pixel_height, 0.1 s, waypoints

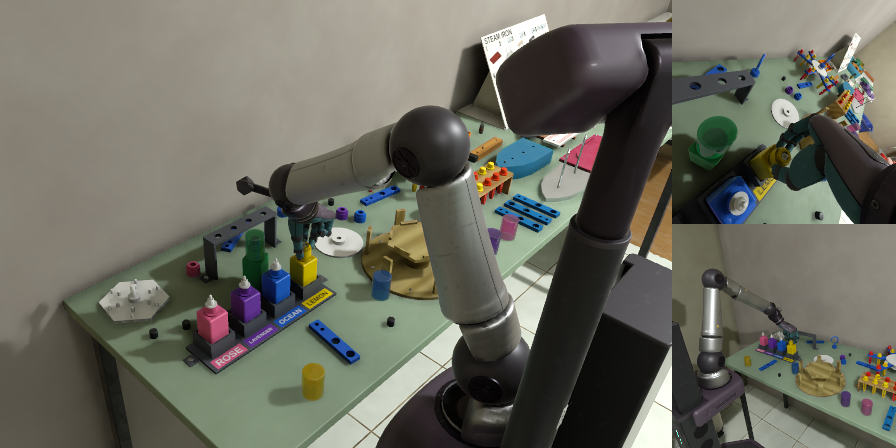R -24 767 1044, -1 100 -1, 33 1 94, 22, tips 15 28 124, 23 65 125, 6 65 125, -10 43 56, -22 42 51. Base. Camera 880, 3 56 83, 100 -5 0

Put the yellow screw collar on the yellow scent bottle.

R302248111501579499486t502517495i500493498m500492497r500499501l500500500 B500500500
